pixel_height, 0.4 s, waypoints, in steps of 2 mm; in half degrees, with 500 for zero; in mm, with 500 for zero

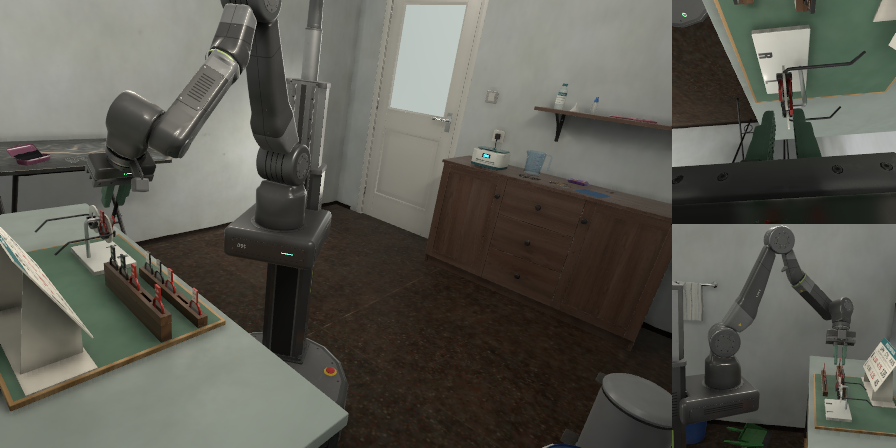R -430 312 837, -40 84 37, -68 0 -73, 18. Camera 1311, 4 35 94, 99 -12 0

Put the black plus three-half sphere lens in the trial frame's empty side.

R116207502477500475500
